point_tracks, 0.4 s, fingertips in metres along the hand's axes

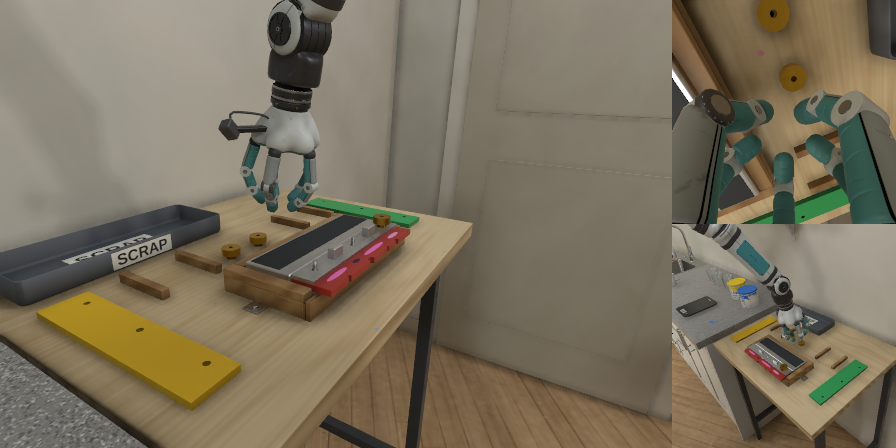R -95 -45 656, -18 87 45, 22 -41 88, 38, tips 0 -27 147, 26 -9 146, 16 22 147, -16 22 146, -26 -9 146. Base. Camera 258, 3 -95 -32
0: (286.9, 125.1, 0.601)
1: (271.6, 202.6, 0.630)
2: (284.0, 190.2, 0.682)
3 thumb: (0.000, -0.027, 0.147)
4 index: (0.026, -0.009, 0.146)
5 middle: (0.016, 0.022, 0.147)
6 ring: (-0.016, 0.022, 0.146)
7 little: (-0.026, -0.009, 0.146)
base: (0.000, 0.000, 0.000)

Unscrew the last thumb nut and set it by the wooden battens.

0: (332.1, 120.1, 0.585)
1: (298.0, 190.1, 0.632)
2: (327.4, 187.4, 0.666)
3 thumb: (0.000, -0.027, 0.146)
7 little: (-0.027, -0.009, 0.146)
